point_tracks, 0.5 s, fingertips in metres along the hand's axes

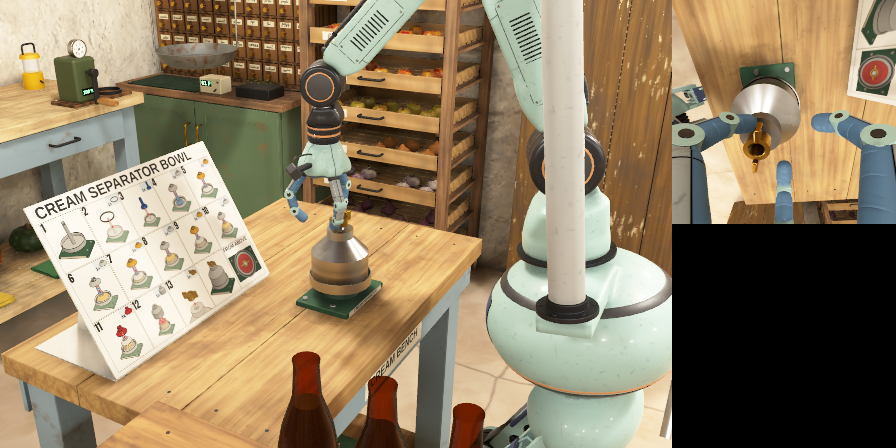R -20 -12 1310, 1 92 39, -42 -35 84, 64, tips 0 -39 141, 35 20 142, -35 20 142. Base. Camera 1480, 0 -92 -39
0: (323.3, 154.8, 1.263)
1: (333.6, 224.6, 1.275)
2: (315.2, 209.1, 1.345)
3 thumb: (0.000, -0.039, 0.141)
4 index: (0.035, 0.020, 0.142)
5 middle: (-0.035, 0.020, 0.142)
base: (0.000, 0.000, 0.000)

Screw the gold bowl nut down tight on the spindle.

0: (319.7, 145.9, 1.306)
1: (336.2, 212.2, 1.325)
2: (306.1, 200.0, 1.384)
3 thumb: (0.000, -0.039, 0.142)
4 index: (0.036, 0.021, 0.144)
5 middle: (-0.036, 0.021, 0.144)
